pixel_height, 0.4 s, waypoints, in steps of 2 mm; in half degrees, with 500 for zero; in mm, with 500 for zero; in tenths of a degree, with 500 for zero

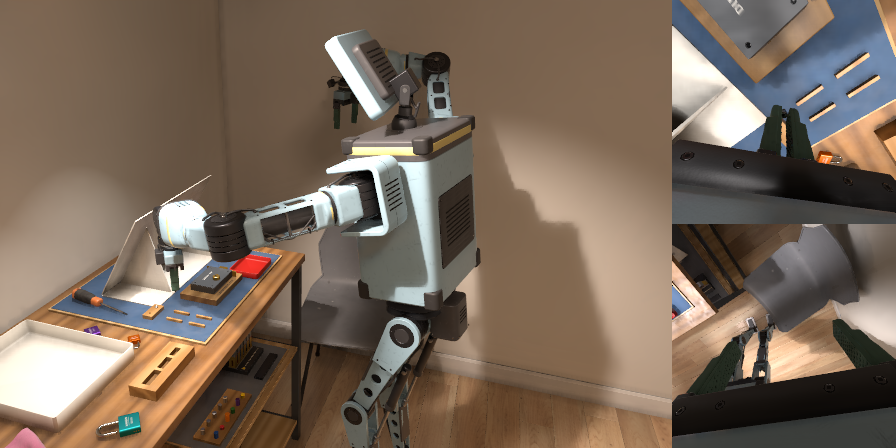R 51 469 2000, 0 100 0, 54 0 84, 110. L -430 793 1342, -1 100 0, 36 0 -93, 7. Base. Camera 1728, 1 40 92, 100 -3 0

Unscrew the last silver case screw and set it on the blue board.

R345122630 L161293460500500500493 B500500500
